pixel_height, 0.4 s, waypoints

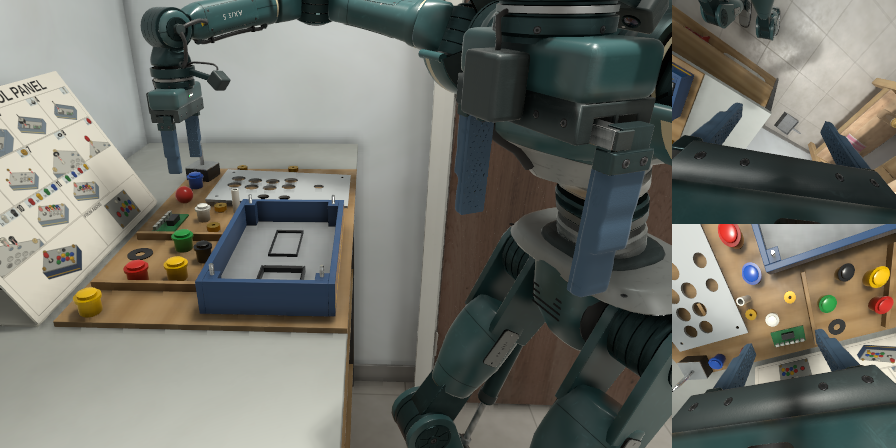R -262 265 848, 1 100 -1, -11 -1 -99, 84. L 119 146 303, 0 100 0, 32 0 -95, 110. Base. Camera 401, -1 42 91, 100 1 0

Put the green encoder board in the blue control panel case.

R166191073500501501457 L520228255
